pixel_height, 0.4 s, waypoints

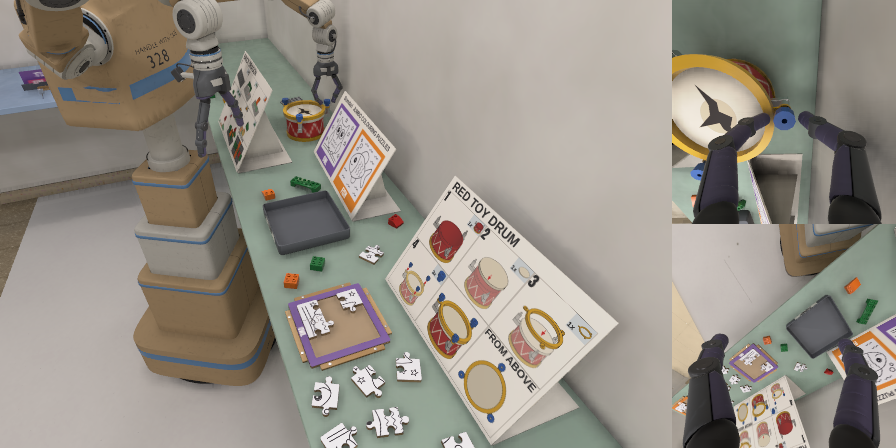R -255 427 845, 0 100 0, 36 0 93, 126, tips 0 -74 146, 0 74 147. L -46 648 1553, 0 100 0, 95 0 33, 33, tips 0 25 146, 0 -24 147. Base. Camera 765, -1 63 78, 100 2 0

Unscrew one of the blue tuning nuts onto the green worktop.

R221133338t500500500i500500500 L326099116500548500501t500500500i500500500 B500500500
